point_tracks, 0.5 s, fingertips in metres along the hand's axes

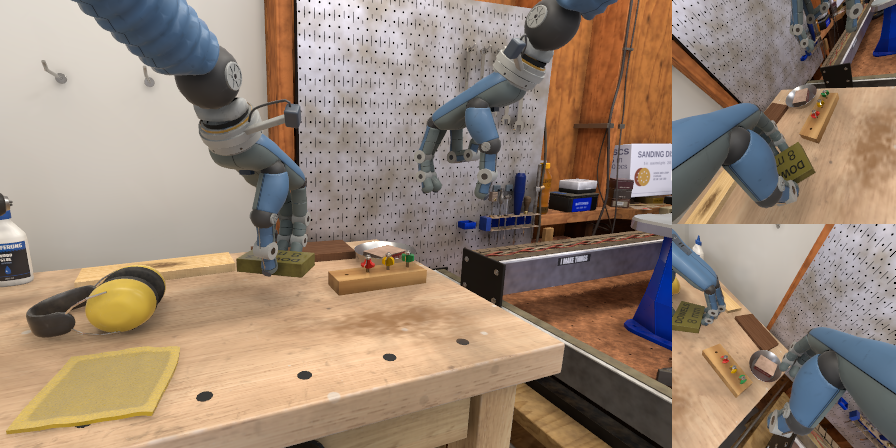R 242 -81 812, 0 97 23, -65 -18 74, 90, tips 26 17 198, 42 132 200, 12 132 199, -18 64 106. L -97 51 706, 1 98 21, -29 21 -94, 65, tips 27 -28 198, 37 -118 200, 7 -119 199, -22 -118 194. Camera 299, 0 -97 -22
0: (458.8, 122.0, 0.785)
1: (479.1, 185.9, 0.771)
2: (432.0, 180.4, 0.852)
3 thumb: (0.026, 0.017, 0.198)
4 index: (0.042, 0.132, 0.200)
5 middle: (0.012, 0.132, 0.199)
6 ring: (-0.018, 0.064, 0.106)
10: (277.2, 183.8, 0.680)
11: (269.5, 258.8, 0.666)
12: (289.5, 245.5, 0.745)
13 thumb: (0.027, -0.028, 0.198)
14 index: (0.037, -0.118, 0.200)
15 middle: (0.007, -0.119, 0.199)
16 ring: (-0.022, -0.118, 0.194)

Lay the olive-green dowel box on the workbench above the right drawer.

0: (458.7, 122.1, 0.785)
1: (479.1, 186.1, 0.771)
2: (431.8, 180.5, 0.853)
3 thumb: (0.026, 0.016, 0.198)
5 middle: (0.012, 0.133, 0.199)
6 ring: (-0.019, 0.065, 0.106)
10: (260.8, 182.8, 0.727)
11: (261.6, 251.9, 0.719)
12: (264.3, 241.5, 0.787)
13 thumb: (0.027, -0.038, 0.197)
14 index: (0.037, -0.112, 0.199)
15 middle: (0.007, -0.117, 0.199)
16 ring: (-0.022, -0.116, 0.193)
